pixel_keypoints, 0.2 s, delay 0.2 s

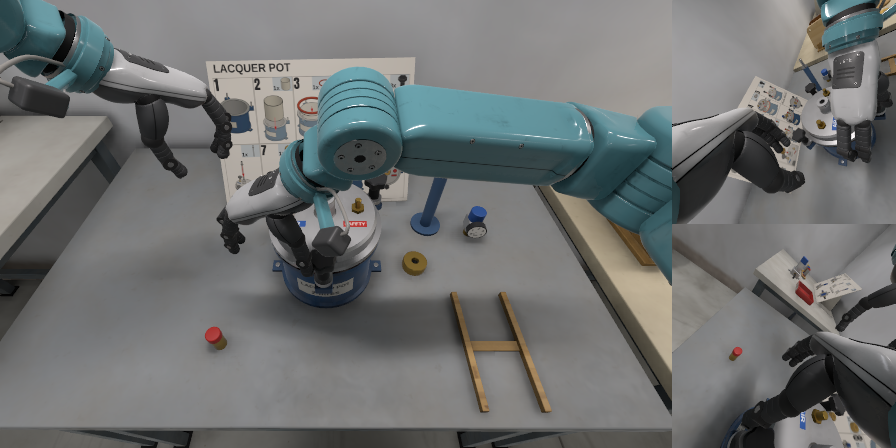R -87 36 408, 0 65 76, -97 -20 17, 92, tips 29 -8 124, 22 99 125, 4 99 125. L -177 -87 398, 0 64 76, -70 55 -46, 42, tips 15 -18 125, 21 -75 125, 4 -75 125. Base. Head 0 50. Camera 1282, 0 -64 -77

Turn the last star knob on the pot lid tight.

R446426534494537531422513525t486507501m500500500 L324254503343415502385384502t500500500i500499500m500500500 B500500500
